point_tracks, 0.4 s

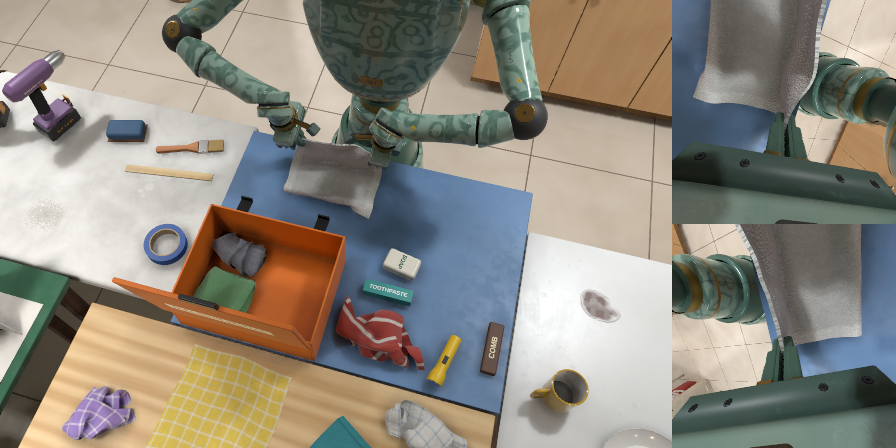R -92 -220 1565, 25 28 93, -24 95 -22, 3. L 109 -174 1533, -6 22 97, 24 -94 22, 3. Base. Camera 1368, -2 -48 -88
0: (285.2, 119.9, 1.454)
1: (301.3, 135.8, 1.568)
2: (299.1, 143.7, 1.563)
10: (383.3, 139.7, 1.416)
11: (377.8, 152.0, 1.536)
12: (375.9, 160.0, 1.531)
base: (0.000, 0.000, 0.000)

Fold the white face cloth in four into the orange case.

0: (281.9, 136.6, 1.457)
1: (299.3, 145.8, 1.571)
2: (297.5, 153.1, 1.570)
10: (379.5, 156.8, 1.419)
11: (375.6, 162.2, 1.540)
12: (373.9, 169.6, 1.538)
